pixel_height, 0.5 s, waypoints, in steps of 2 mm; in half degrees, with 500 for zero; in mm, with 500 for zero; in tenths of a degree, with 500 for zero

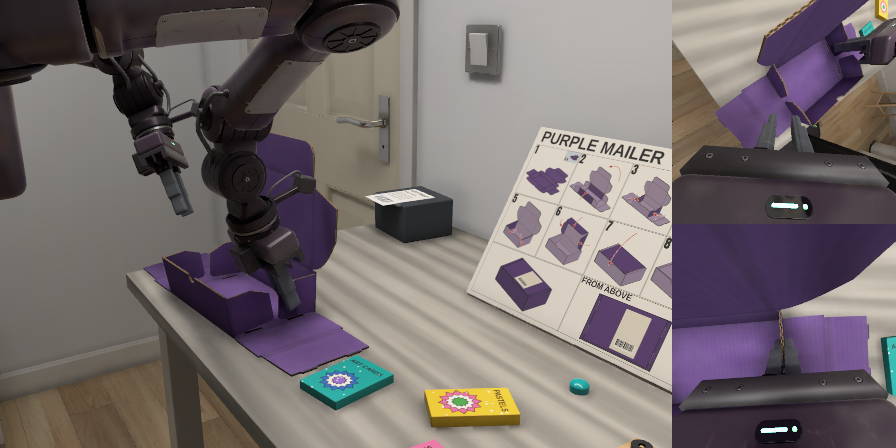R -76 393 917, 29 93 21, 59 0 -80, 2. L -262 311 1119, 37 85 -37, -9 -37 -93, 20. Base. Camera 1269, -1 30 96, 100 2 0

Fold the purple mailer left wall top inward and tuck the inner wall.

R289303435513500513498 L184204469477438506495 B500500500
